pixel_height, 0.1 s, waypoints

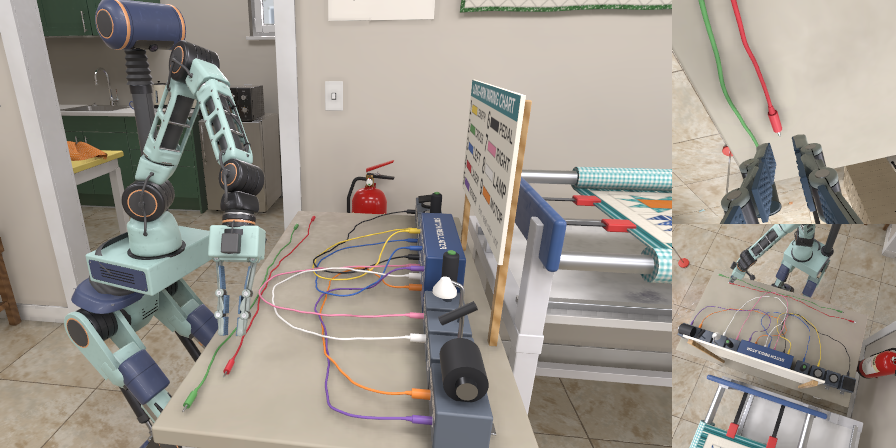R -195 465 716, -3 87 -50, 100 -1 -8, 21. Base. Camera 548, 0 35 94, 100 0 0

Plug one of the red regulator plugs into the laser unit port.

R227328078500503501500 B500500500
